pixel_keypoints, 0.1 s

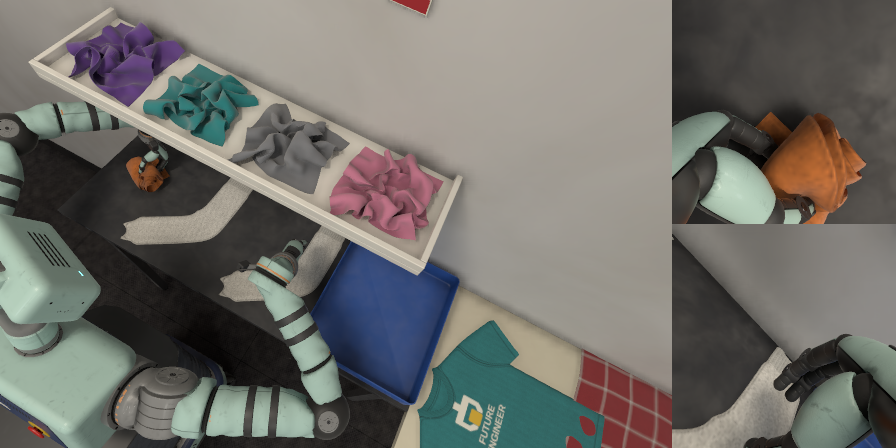R -112 91 926, -8 38 92, 47 -80 37, 43, tips 13 12 104, 18 67 105, 3 68 105. L -560 -154 1060, -67 71 22, -35 -5 -94, 16, tips 14 -25 104, 18 -53 105, 4 -54 105. Base. Camera 1776, 12 -45 -89

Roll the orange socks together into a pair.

R454528500449568498463534502t500500500i500500500 L334373499305418499319422506t499502500i500497500m500498500 B500500500
